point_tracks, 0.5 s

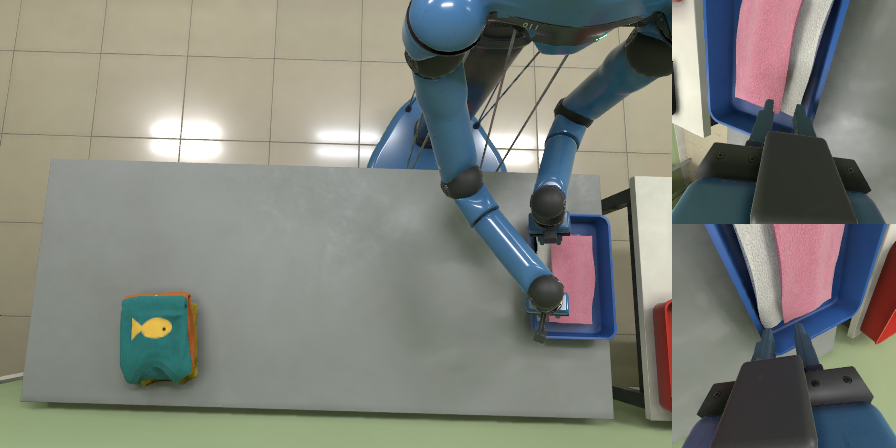R 555 229 1346, 39 35 86, 91 -2 -40, 31. L 573 39 1380, 37 40 84, -92 4 39, 30. Base. Camera 1452, 1 -17 -99
0: (546.1, 300.9, 1.243)
1: (537.4, 310.4, 1.356)
2: (558.4, 311.3, 1.335)
10: (548.0, 219.5, 1.279)
11: (539.1, 237.9, 1.389)
12: (559.3, 237.4, 1.370)
base: (0.000, 0.000, 0.000)

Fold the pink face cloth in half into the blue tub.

0: (542.6, 297.5, 1.214)
1: (531.2, 308.1, 1.328)
2: (553.8, 310.4, 1.308)
10: (550.6, 211.2, 1.254)
11: (538.4, 233.6, 1.362)
12: (560.7, 234.2, 1.342)
